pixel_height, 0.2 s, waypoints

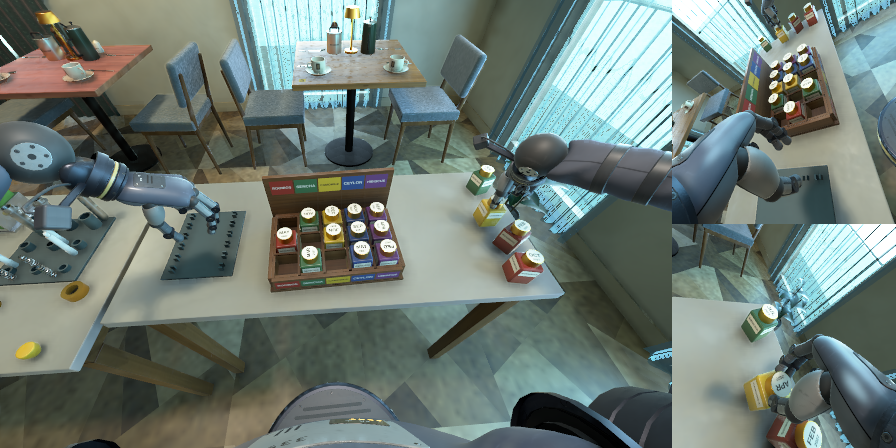R 414 459 456, 0 100 0, 68 0 73, 29, tips 15 24 125, 24 68 126, 6 68 125, -10 40 61, -21 40 55. L -270 378 292, 0 100 0, -90 0 -44, 42, tips 15 -18 125, 24 -75 125, 7 -76 126, -10 -40 66, -21 -39 60. Base. Head -5 51. Camera 552, 0 78 63, 100 0 0

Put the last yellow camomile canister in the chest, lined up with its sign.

R494193120500499500485t501512497i499494499m500494498r500500498l500500498 L193230174t500500500i500501500m500500500r500500500l500500500 E501499
